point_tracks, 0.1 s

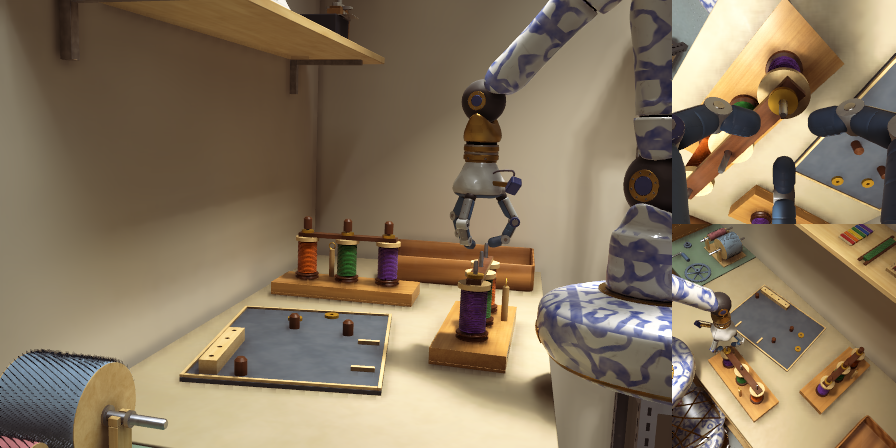R 248 39 1197, -2 99 14, -100 -3 8, 39, tips 0 -27 133, 24 14 133, -24 14 133. Base. Camera 1189, 2 -99 -14
0: (479.0, 177.1, 1.180)
1: (492.6, 245.8, 1.195)
2: (458.8, 244.7, 1.199)
3: (0.000, -0.027, 0.133)
4: (0.024, 0.014, 0.133)
5: (-0.024, 0.014, 0.133)
base: (0.000, 0.000, 0.000)

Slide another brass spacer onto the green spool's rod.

0: (479.1, 169.6, 1.178)
1: (492.9, 238.3, 1.193)
2: (459.1, 237.4, 1.198)
4: (0.023, 0.013, 0.133)
